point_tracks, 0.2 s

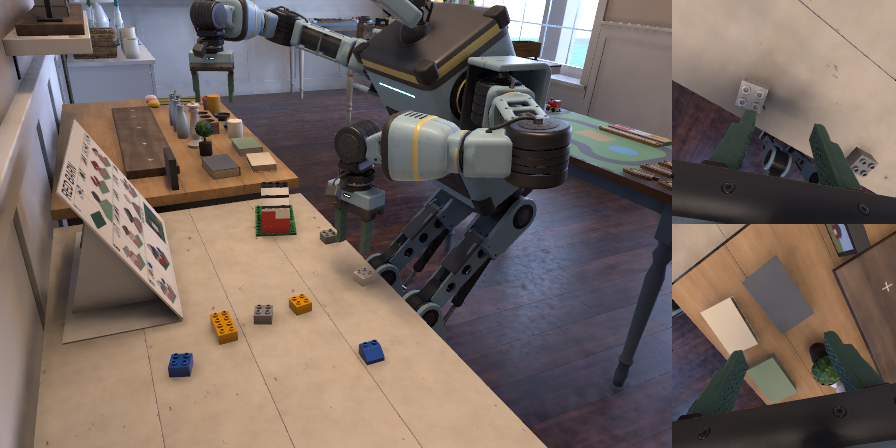R -331 -344 1407, -3 90 43, -99 2 -10, 77. L 34 35 1041, -3 90 44, -70 -34 63, 54. Base. Camera 561, 3 -90 -44
0: (210.3, 50.5, 1.355)
1: (231.7, 96.7, 1.412)
2: (195.3, 96.4, 1.402)
10: (355.1, 184.9, 0.988)
11: (338.9, 233.9, 1.064)
12: (365.7, 247.0, 1.017)
base: (0.000, 0.000, 0.000)

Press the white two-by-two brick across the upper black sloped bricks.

10: (366.9, 194.8, 0.972)
11: (351.5, 243.2, 1.051)
12: (375.9, 258.3, 0.998)
